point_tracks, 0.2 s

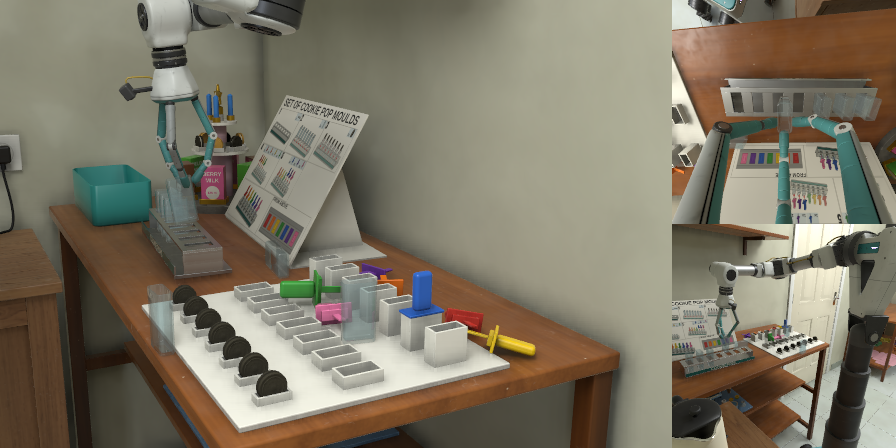R -268 -82 1439, 10 95 29, 12 -30 95, 16, tips 0 -15 200, 15 10 200, -9 5 198. Base. Camera 419, 0 -97 -25
0: (177.2, 112.5, 1.405)
1: (184.5, 180.6, 1.422)
2: (190.5, 175.7, 1.456)
3: (0.000, -0.015, 0.200)
4: (0.015, 0.010, 0.200)
5: (-0.009, 0.005, 0.198)
base: (0.000, 0.000, 0.000)

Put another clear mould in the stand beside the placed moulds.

0: (172.4, 113.3, 1.430)
1: (181.5, 178.9, 1.456)
2: (185.1, 176.0, 1.476)
3: (0.001, -0.005, 0.196)
4: (0.002, -0.004, 0.194)
5: (-0.005, 0.003, 0.197)
base: (0.000, 0.000, 0.001)
